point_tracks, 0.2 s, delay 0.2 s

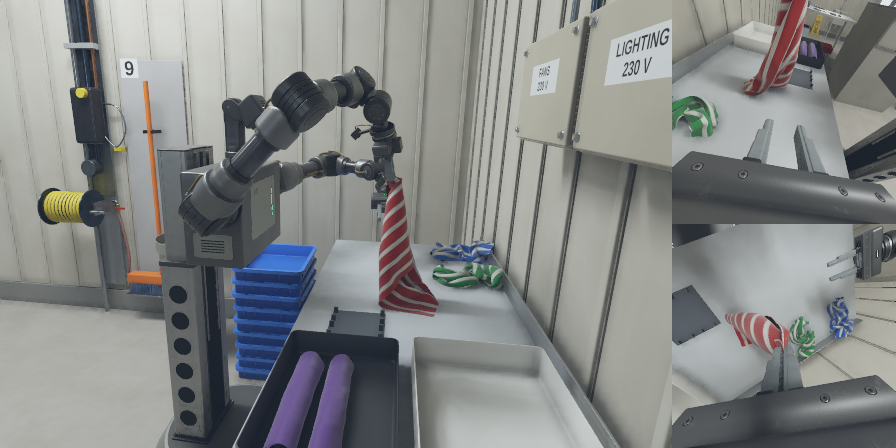R 160 -139 1241, 24 81 54, 28 -59 76, 2. L 179 -22 1557, -10 67 -73, -99 -4 11, 30. Base. Camera 558, 1 -97 -25
0: (382.8, 136.8, 1.176)
1: (389.5, 176.8, 1.232)
2: (390.9, 172.9, 1.249)
10: (385.1, 196.2, 1.645)
11: (377.5, 216.6, 1.560)
12: (391.4, 217.2, 1.554)
base: (0.000, 0.000, 0.000)

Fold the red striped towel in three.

0: (380.7, 132.2, 1.180)
1: (387.7, 172.1, 1.237)
2: (389.2, 167.9, 1.255)
10: (385.1, 196.2, 1.645)
11: (377.6, 216.7, 1.560)
12: (391.4, 217.2, 1.554)
